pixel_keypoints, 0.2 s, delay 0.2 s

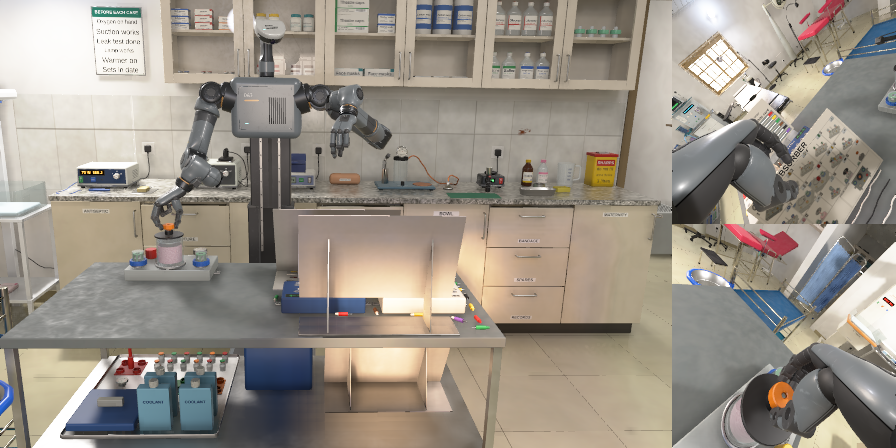R -576 4 1929, 0 98 22, -96 6 -28, 30, tips 16 24 123, 26 71 124, 6 70 124, -14 42 56. L 9 -245 1941, -1 97 23, 27 -22 94, 12, tips 17 -27 123, 25 -66 125, 6 -44 75, -13 -40 67. Base. Camera 656, 2 -97 -24

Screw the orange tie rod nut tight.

R332449500337501494328500506t502513497i500495499m500495498r500500500 L502341500503392502499394497t500500500i500500500m500500500r500500499 B500500500
